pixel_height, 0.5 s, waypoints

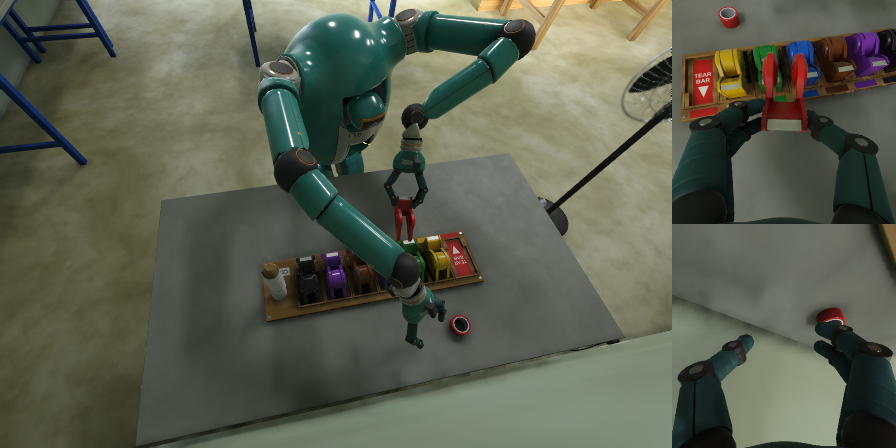R 251 785 156, 42 85 -32, 62 -1 79, 68, tips 0 -43 145, 12 42 147, -12 42 146. L 220 740 506, -4 73 -68, -100 -1 5, 38, tips 0 28 145, 12 -27 146, -12 -27 146. Base. Camera 879, 2 87 50, 100 -3 0

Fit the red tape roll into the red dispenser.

R427328093500500500501t500500500i500500500m500500500 L403201139500500500485t500477492i500520494m500521493 B513543543
